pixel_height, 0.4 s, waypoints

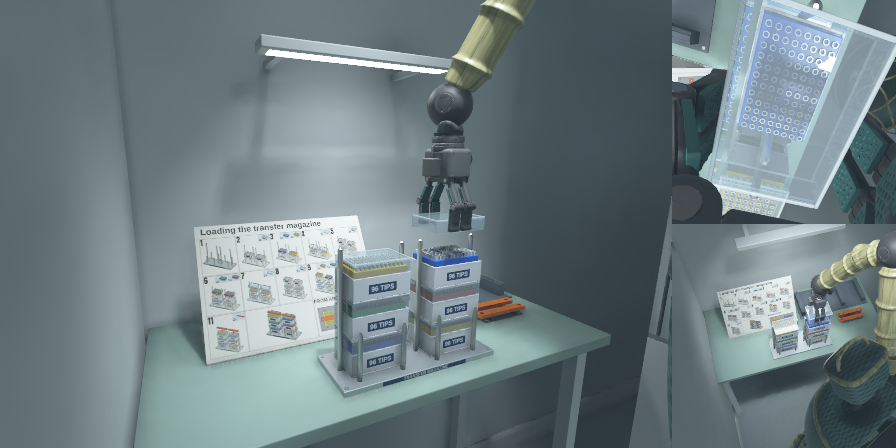R 224 135 750, 0 100 0, 41 0 -91, 81. Base. Camera 423, 0 18 98, 100 0 0

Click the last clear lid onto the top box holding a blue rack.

R442228272500499500488 B500500500
